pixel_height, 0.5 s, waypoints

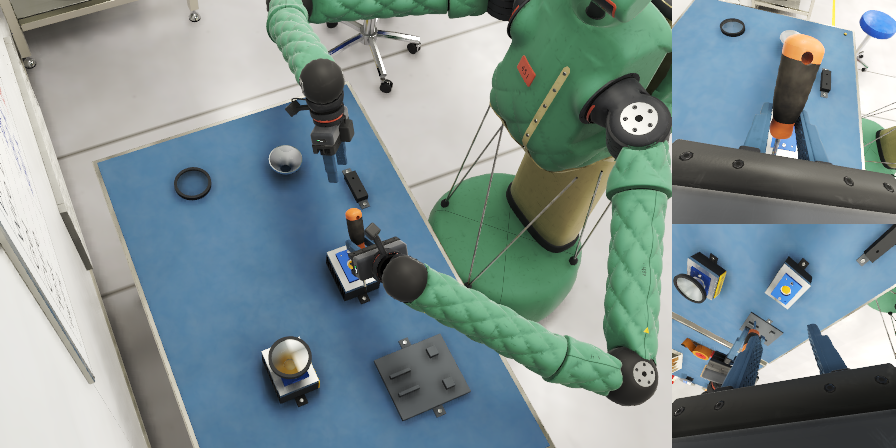R 75 1447 968, 19 91 -36, 30 29 91, 54. L 124 1530 835, -38 61 69, 90 7 43, 28. Base. Camera 1766, 4 87 50, 100 -5 0

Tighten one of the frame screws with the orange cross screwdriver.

R348186318472421529500 L359230221511493498472 B500500501
